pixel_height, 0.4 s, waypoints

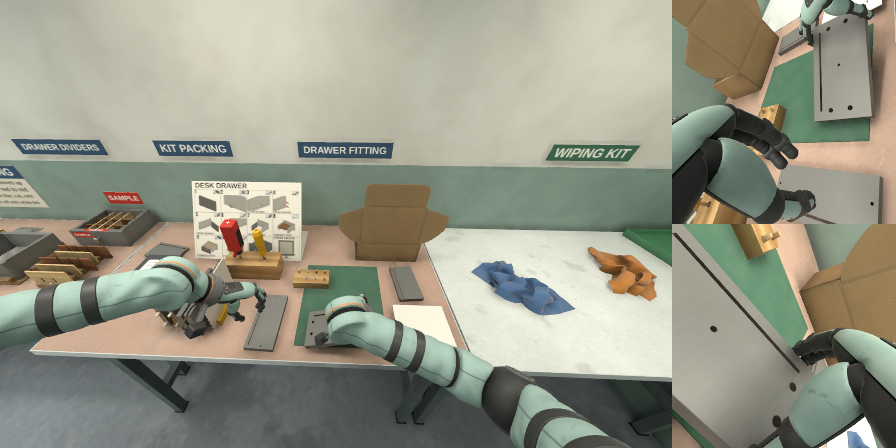R 74 563 330, 35 94 -1, 4 0 100, 81, tips 13 -14 102, 18 95 101, 3 94 104. L -204 484 308, 1 100 0, -73 0 -68, 30, tips 12 -18 104, 20 -60 106, 5 -61 105. Base. Camera 631, 0 59 81, 100 0 0

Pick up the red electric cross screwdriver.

R363321066499500501500t496518503i500482505m500486502 L250311147500500500501t500501500i500500500m500501500 B500500500
